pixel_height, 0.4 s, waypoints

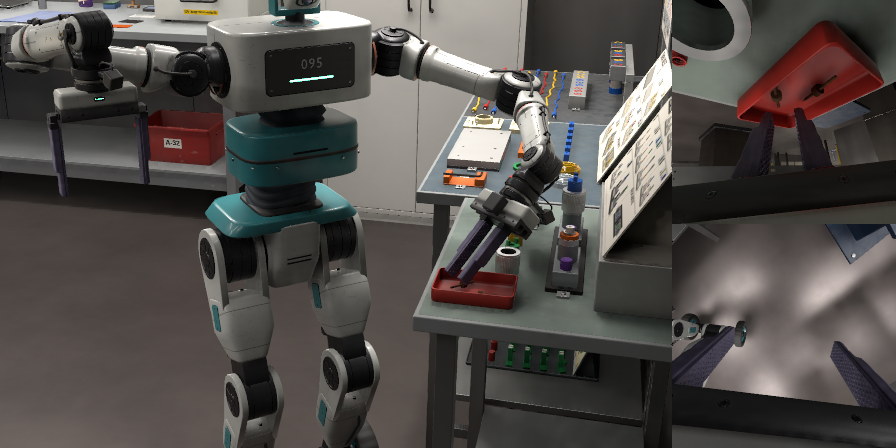R -401 525 1524, 0 100 0, -89 0 -45, 128. L 225 731 1589, -62 69 -37, 52 0 -86, 28. Base. Camera 771, 0 37 93, 100 1 0

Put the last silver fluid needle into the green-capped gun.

R104181246 L472246070508494488500 B500500500
